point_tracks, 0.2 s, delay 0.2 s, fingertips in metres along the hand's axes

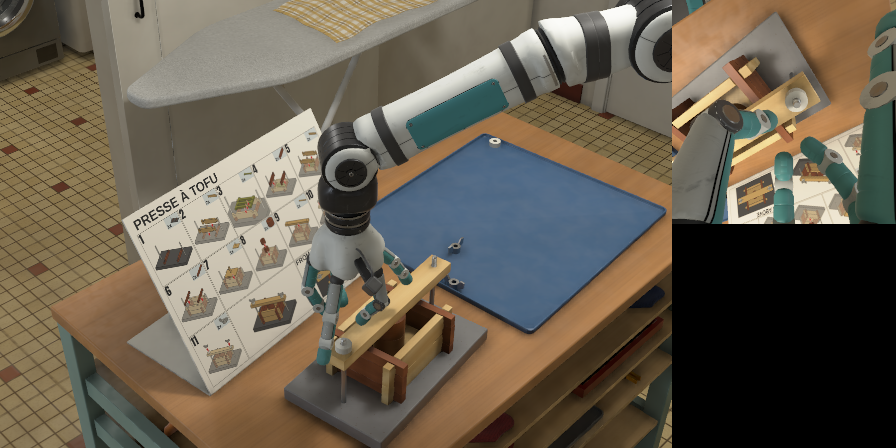R 16 120 1375, 1 81 59, -81 -34 48, 31, tips 0 -23 146, 103 -34 138, 14 19 146, -14 19 146, -100 -33 139. Base. Camera 1086, -1 -81 -59
0: (346.5, 239.9, 1.304)
1: (361.5, 315.3, 1.362)
2: (331.8, 301.5, 1.387)
3 thumb: (0.000, -0.023, 0.146)
4 index: (0.103, -0.034, 0.138)
5 middle: (0.014, 0.019, 0.146)
6 ring: (-0.014, 0.019, 0.146)
7 little: (-0.100, -0.033, 0.139)
base: (0.000, 0.000, 0.000)

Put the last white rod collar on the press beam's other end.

0: (364.2, 188.1, 1.383)
1: (378.9, 261.0, 1.442)
2: (348.0, 250.1, 1.464)
3 thumb: (0.000, -0.025, 0.146)
4 index: (0.112, -0.036, 0.130)
7 little: (-0.111, -0.036, 0.131)
